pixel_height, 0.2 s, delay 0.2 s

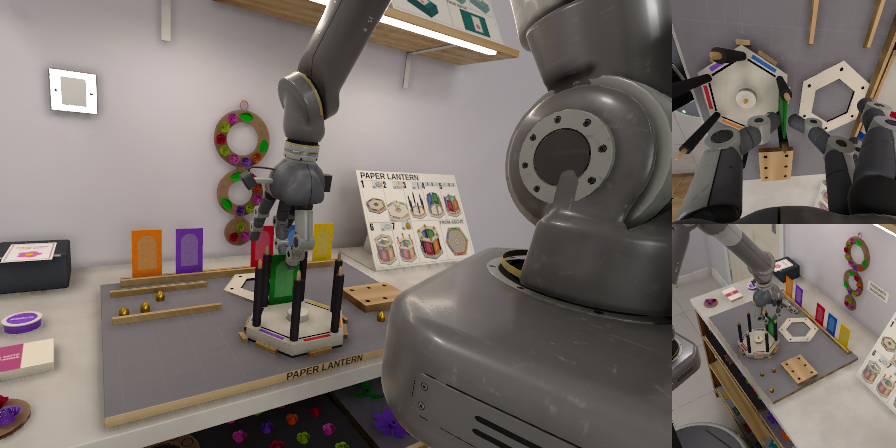R -68 215 687, -6 99 9, -50 -11 86, 10, tips 0 -17 175, 30 102 172, 0 16 177, -30 108 170. Base. Camera 351, 2 21 98, 100 -10 0

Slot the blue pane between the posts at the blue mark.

R288241158500500500507t500496501i500522486m500503501r500516488 B500500500
